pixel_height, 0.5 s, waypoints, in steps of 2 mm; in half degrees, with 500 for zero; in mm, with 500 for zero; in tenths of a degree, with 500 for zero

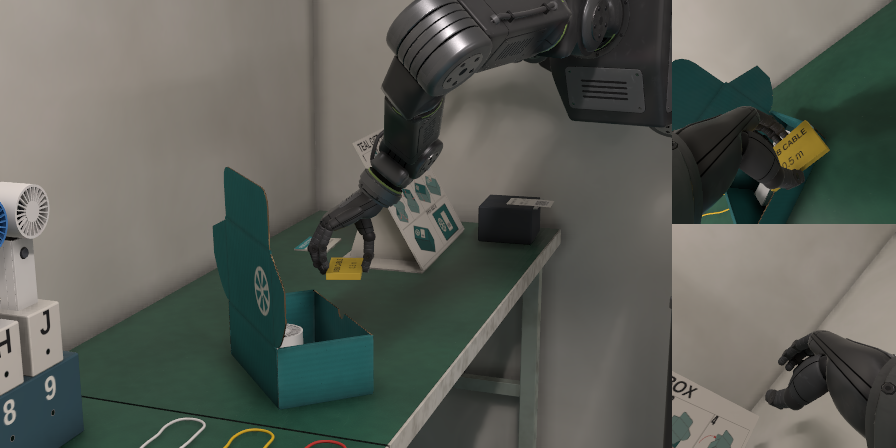R 203 211 2166, -64 70 31, -62 -71 34, 36, tips 12 15 105, 18 63 105, 3 64 105, -10 64 102, -23 66 92. L 7 434 1510, 0 100 0, 99 0 -10, 45, tips 12 -10 104, 18 -67 105, 4 -67 105, -11 -67 102, -23 -63 92. Base. Camera 1369, 0 24 97, 100 1 0

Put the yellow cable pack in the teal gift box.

R438065579500500500499t500499499i500500500r500500500l499501500 L301299459499445501485t500485498i499510498m500504499r500502500l500500500 B500500500
